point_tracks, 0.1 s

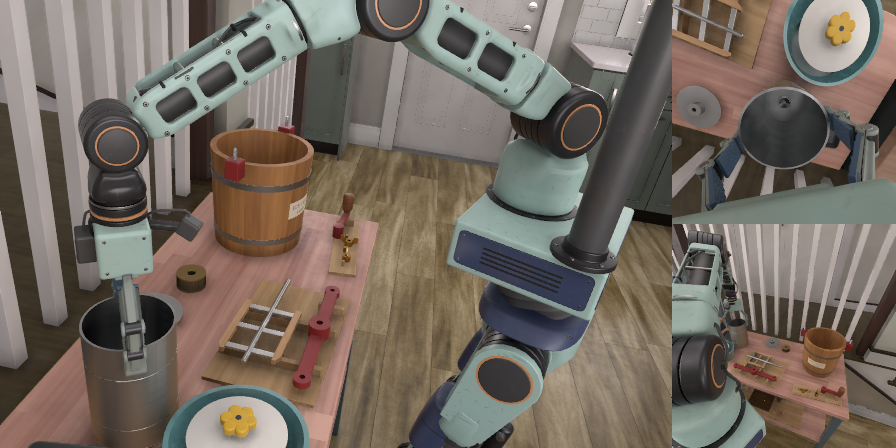R -275 147 756, -11 87 48, 40 48 -78, 119. Base. Camera 685, 11 -87 -47
0: (122.2, 257.1, 0.699)
1: (122.9, 302.3, 0.811)
2: (134.9, 368.5, 0.702)
base: (0.000, 0.000, 0.000)

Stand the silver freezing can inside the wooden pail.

0: (120.3, 236.4, 0.685)
1: (122.0, 287.8, 0.792)
2: (132.5, 346.9, 0.693)
